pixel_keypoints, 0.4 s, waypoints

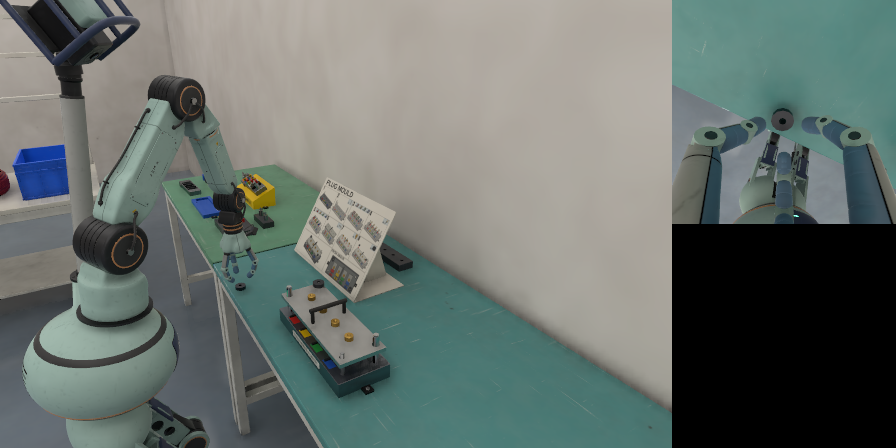R -308 158 1449, 3 92 39, 47 33 -82, 47, tips 0 -32 147, 27 16 146, -27 16 147. Base. Camera 765, -2 -92 -39

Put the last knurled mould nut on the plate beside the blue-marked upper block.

R400539513401581515408596511t500500500i500500500m500499500 B500500500
